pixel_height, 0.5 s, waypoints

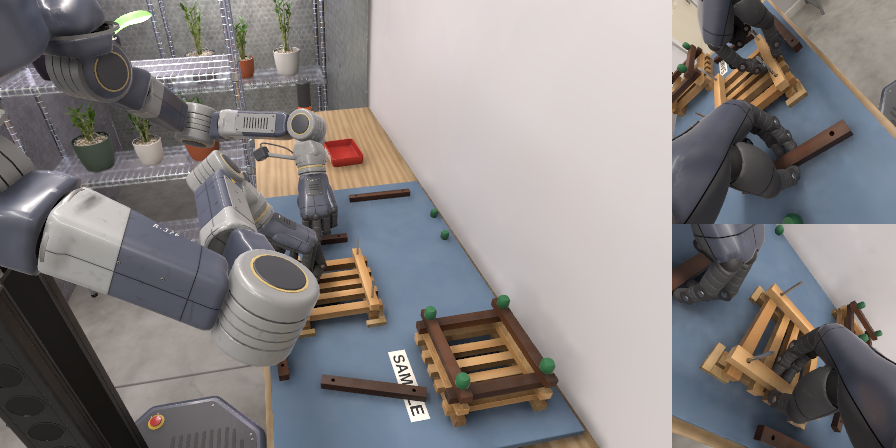R -81 526 568, 4 98 -21, 99 0 15, 15, tips 15 31 125, 24 61 126, 6 61 125, -10 43 56, -22 42 51. L -68 554 724, -1 100 0, -16 0 99, 15, tips 15 -31 125, 24 -61 126, 6 -62 125, -10 -41 66, -21 -39 59. Base. Camera 586, -2 58 81, 100 3 0

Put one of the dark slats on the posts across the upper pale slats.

R298272071501500500512t500495500i500508500m500507500r500497504l501498505 L310231049500500500485t501487497i499509498m500506498r500500498l500500498 B500500500
